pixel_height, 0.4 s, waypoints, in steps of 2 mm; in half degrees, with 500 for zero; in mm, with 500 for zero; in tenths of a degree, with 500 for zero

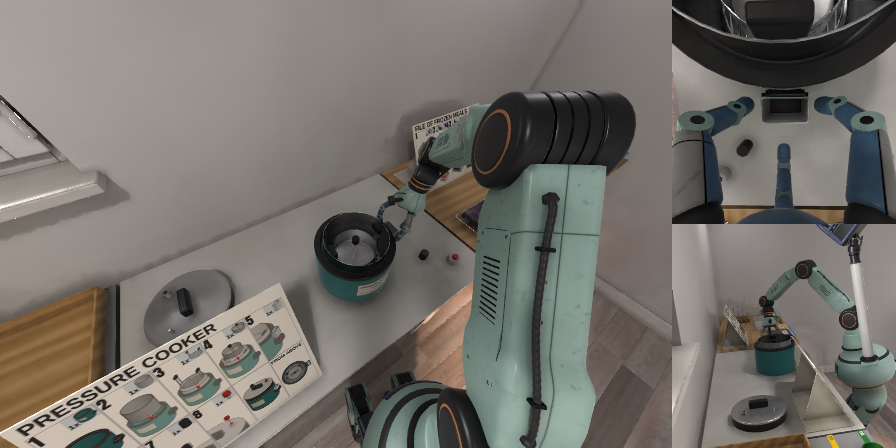R 189 562 464, -29 94 -20, -5 19 98, 75, tips 0 -46 147, 40 24 147, -38 22 146. Base. Camera 1511, 0 76 65, 100 0 0

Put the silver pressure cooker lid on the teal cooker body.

R394222484501500500501t500500499i500500499m499501500
